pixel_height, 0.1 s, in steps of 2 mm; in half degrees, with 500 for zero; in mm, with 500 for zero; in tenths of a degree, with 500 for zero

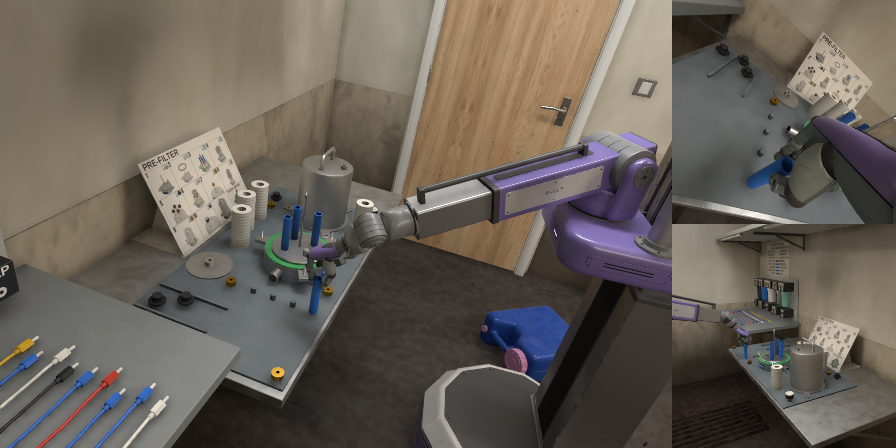R 56 741 1001, 0 100 0, -82 0 58, 15, tips 15 31 122, 23 61 123, 5 62 123, -8 29 68, -16 30 59. Base. Camera 1555, 7 49 87, 99 -14 0

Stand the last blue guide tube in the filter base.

R318270422500506500486t503521491i499491498m500489496r500500497l500500499 B500500500
